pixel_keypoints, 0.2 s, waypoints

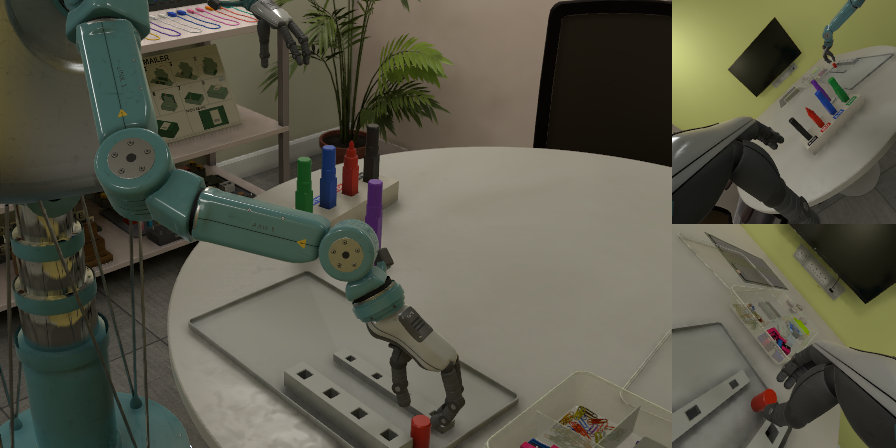R 109 226 1061, -2 89 45, 84 26 -48, 35, tips 15 22 125, 21 72 125, 4 72 125. L -116 -354 1839, 17 94 28, -73 -7 68, 96, tips 15 12 123, 21 -106 124, 4 -106 125. Base. Camera 747, 2 -89 -45

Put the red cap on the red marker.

R590660507563766507604791505t500500500i500499500m500499500 L436172500429258500464254500 B501500500
